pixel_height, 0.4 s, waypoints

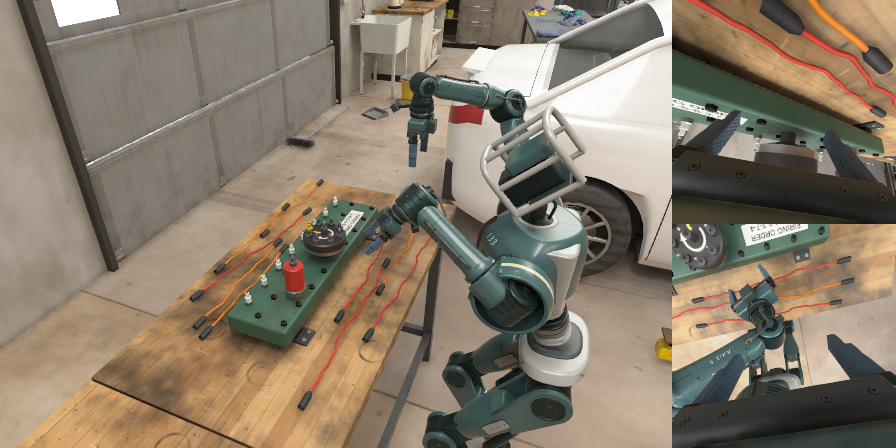R 232 590 1334, 0 100 0, 41 0 91, 110. L 84 871 1298, -70 71 0, -4 -4 -100, 110. Base. Camera 990, -1 53 85, 100 2 0

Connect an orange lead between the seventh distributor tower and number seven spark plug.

R417154399 L373248123515429484500
